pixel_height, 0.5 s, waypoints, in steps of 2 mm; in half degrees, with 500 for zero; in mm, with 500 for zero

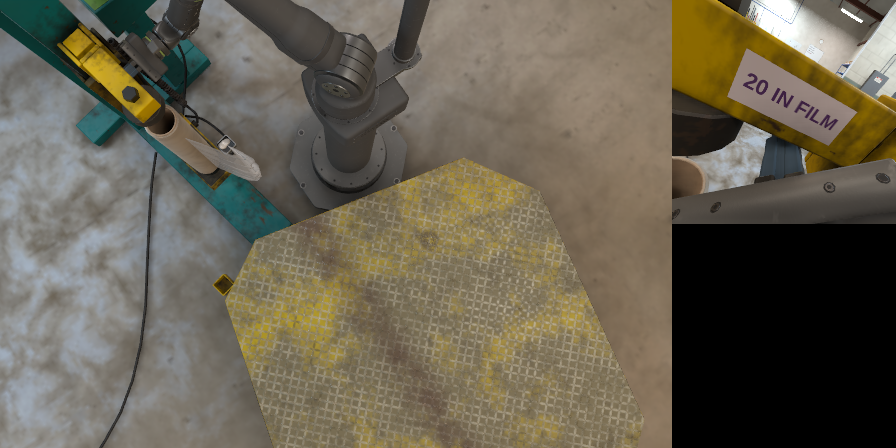R -554 1305 476, -70 0 -72, -51 -70 50, 0. Camera 2232, -1 99 10, 100 1 0

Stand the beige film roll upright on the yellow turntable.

R139076438481500480540
